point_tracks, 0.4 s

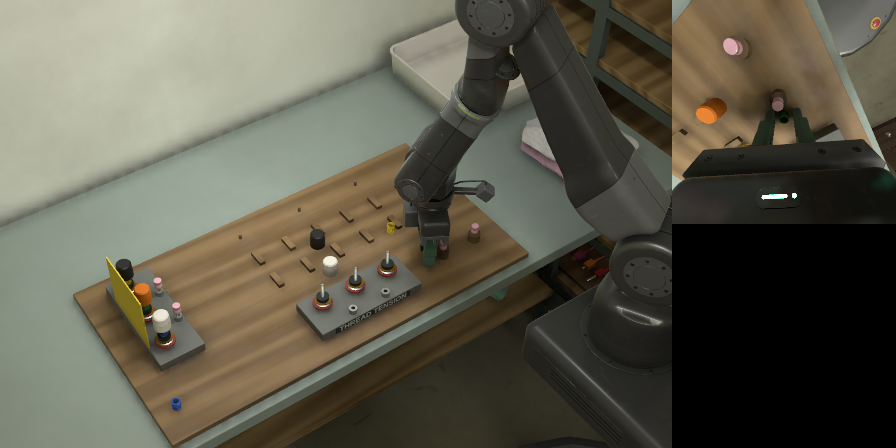R 158 49 1777, 0 71 70, 7 70 -71, 26. Base. Camera 2091, 0 -71 -70
0: (430.8, 200.6, 1.693)
1: (424.9, 241.6, 1.794)
2: (428.5, 260.8, 1.761)
base: (0.000, 0.000, 0.000)

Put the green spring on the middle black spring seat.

0: (430.7, 198.2, 1.690)
1: (425.4, 242.4, 1.785)
2: (427.7, 255.7, 1.762)
